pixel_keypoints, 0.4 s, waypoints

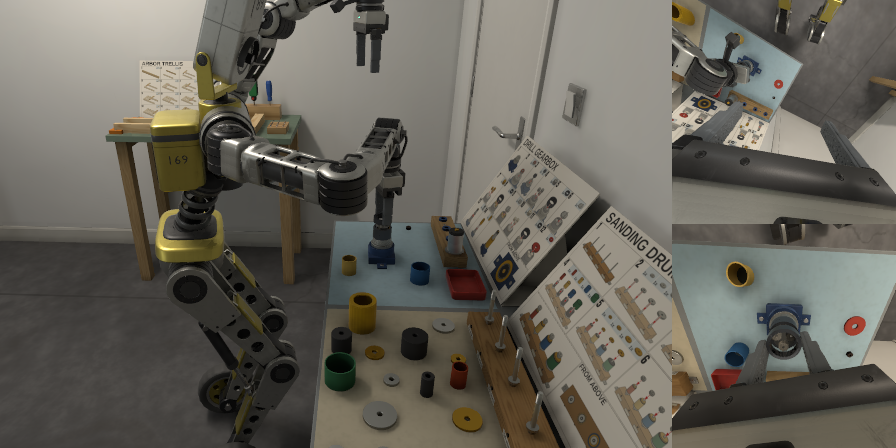R 116 -20 1198, -1 90 43, -23 -42 88, 45. L 77 -392 1200, 0 90 43, -23 -42 88, 110. Base. Camera 613, 0 -90 -43

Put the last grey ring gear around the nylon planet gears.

R548425505549500509543487501 L532181500 B500500500
